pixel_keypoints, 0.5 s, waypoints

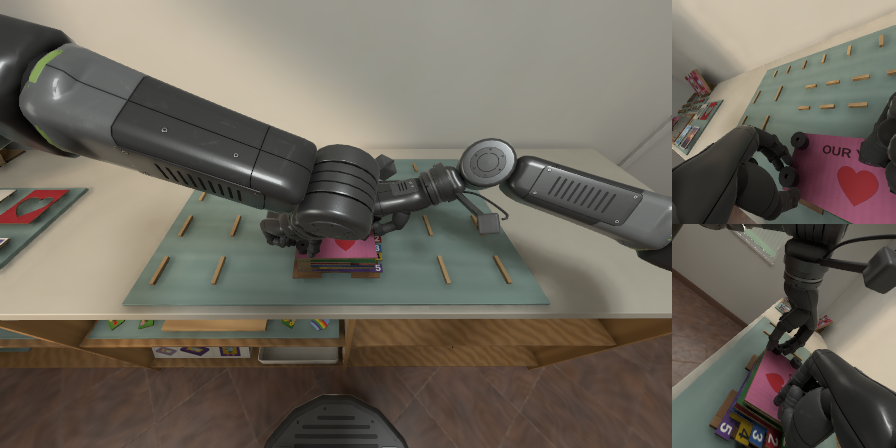R 56 21 438, -35 62 70, -94 -23 -27, 0, tips 21 44 80, 18 47 124, 6 43 74, -10 40 66, -22 39 60. L -61 38 414, 0 66 75, 70 54 -47, 29, tips 15 -25 125, 24 -69 125, 6 -69 125, -10 -41 66, -21 -39 60. Base. Head 0 36. Camera 420, 0 -66 -75

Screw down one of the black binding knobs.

R560451509532518507523515507t500500500i499501500m500500501r500500500l500500500 L457455502469537509463521493t500494499i500507500m500507500r500500499l500500500 B500500500 E500498
